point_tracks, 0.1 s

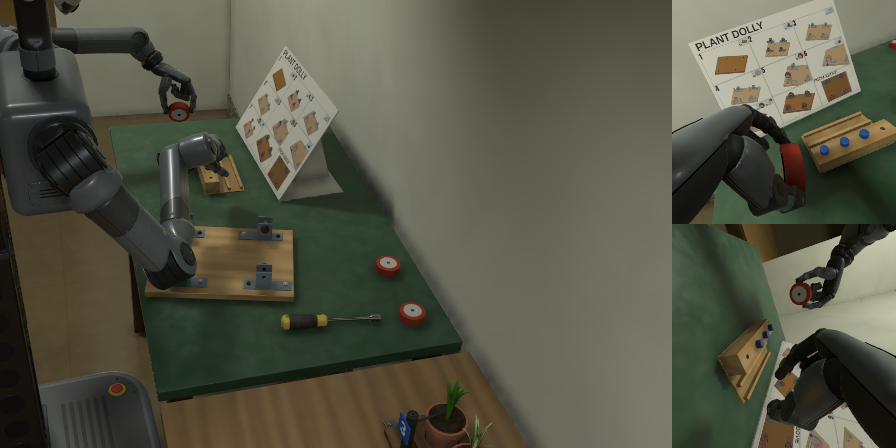R -300 -150 2070, 40 45 80, -40 -70 59, 14, tips 17 25 124, 25 68 125, 6 44 75, -13 40 67. L -446 -329 2246, 3 96 27, -94 12 -31, 34, tips 16 -11 124, 26 -78 125, 6 -45 64, -14 -42 57. Base. Camera 2022, 9 -81 -58
0: (195.6, 141.5, 1.974)
1: (222.5, 170.1, 2.060)
2: (218.3, 161.6, 2.080)
3: (0.017, 0.025, 0.124)
4: (0.025, 0.068, 0.125)
5: (0.006, 0.044, 0.075)
6: (-0.013, 0.040, 0.067)
10: (174.6, 64.5, 2.213)
11: (168.6, 108.0, 2.237)
12: (187.8, 106.7, 2.254)
13: (0.016, -0.011, 0.124)
14: (0.026, -0.078, 0.125)
15: (0.006, -0.045, 0.064)
16: (-0.014, -0.042, 0.057)
base: (0.000, 0.000, 0.000)

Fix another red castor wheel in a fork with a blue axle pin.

0: (189.0, 138.4, 2.014)
1: (216.2, 163.0, 2.106)
2: (210.8, 154.9, 2.124)
5: (0.006, 0.044, 0.074)
10: (174.6, 64.4, 2.213)
11: (171.4, 107.8, 2.239)
12: (185.1, 106.8, 2.251)
13: (0.023, -0.055, 0.111)
14: (0.022, -0.035, 0.108)
16: (-0.013, -0.042, 0.057)
